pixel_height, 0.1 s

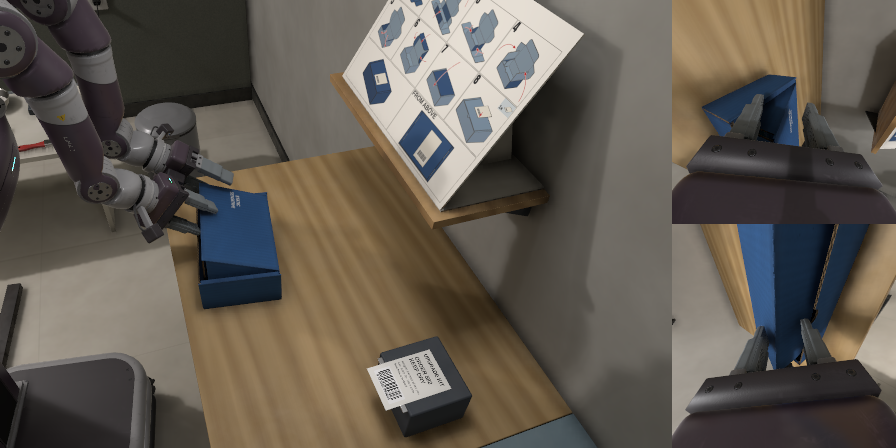R -226 734 766, 62 70 36, -60 72 -34, 47. L -206 733 864, 81 57 11, 58 -79 -18, 56. Base. Camera 846, 4 69 72, 100 -5 0

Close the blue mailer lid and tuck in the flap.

R196221104499500500505 L218186108500500501502 B500500500
